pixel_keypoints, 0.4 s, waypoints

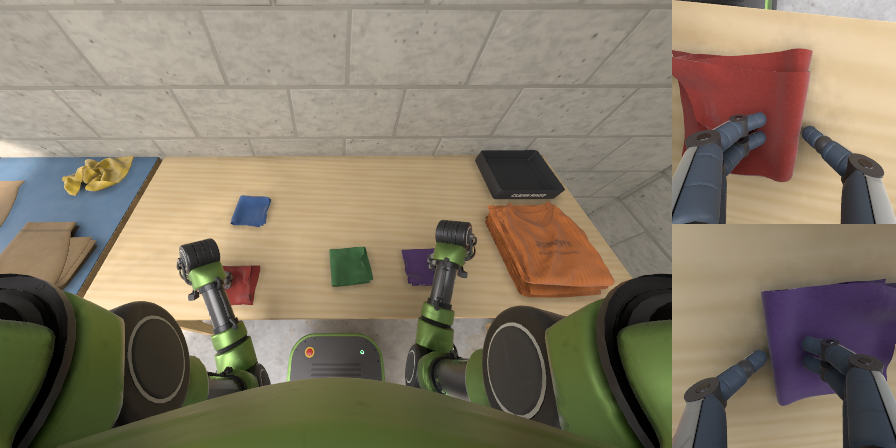R 373 147 797, -7 53 85, -100 -3 -6, 38, tips 0 -28 145, 12 28 146, -12 28 146. L -398 201 762, 8 53 85, -100 6 5, 39, tips 0 29 145, 12 -28 147, -12 -27 147. Base. Head 0 58. Camera 772, 0 -53 -85

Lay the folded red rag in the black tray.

R620540504607561503597561504t500514496i500489498m500489498 L364569506379588504390587505t500487496i500510497m500511497 B500499500
